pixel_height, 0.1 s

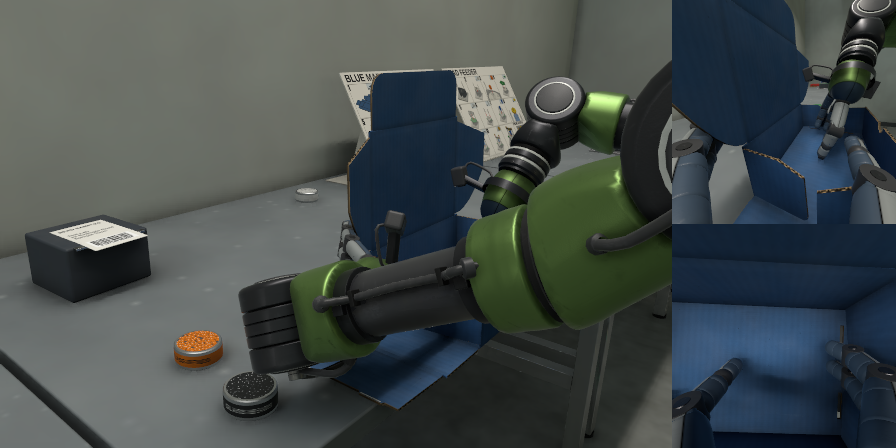R 198 294 725, -24 95 20, 54 -4 84, 90, tips 0 -54 146, 12 52 147, -12 54 147. L 85 231 627, 26 -2 97, 96 15 -25, 126, tips 0 76 145, 12 -75 147, -12 -74 146. Base. Camera 317, 0 30 95, 100 -1 0

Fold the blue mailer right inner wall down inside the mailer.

R476256042499499500536t500480500i500521500m500520500 L404256078503500503500t500498501i500501500m500500500 B500500500
